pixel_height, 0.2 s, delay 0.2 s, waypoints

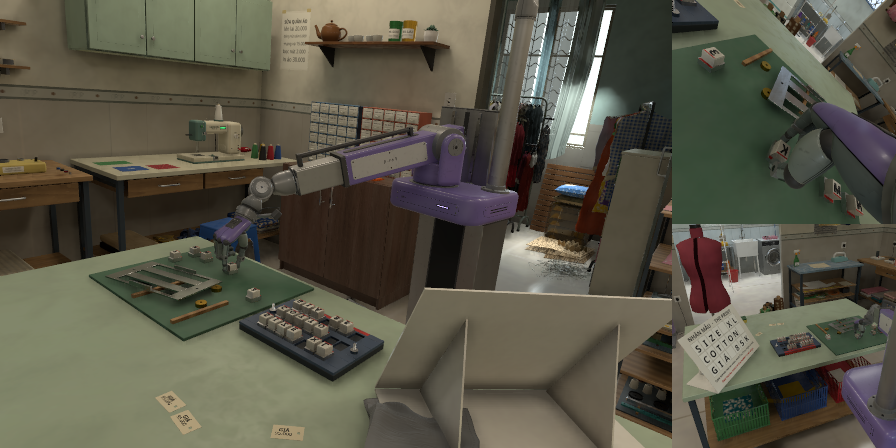R -254 486 1221, 0 100 0, -64 0 -77, 11, tips 15 27 122, 16 70 123, 6 36 86, -9 31 78, -18 32 70. Base. Camera 518, 2 27 96, 100 -8 0

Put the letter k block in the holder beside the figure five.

R230264032500500500495t500503500i500498500r500500499l500500501 B499500500
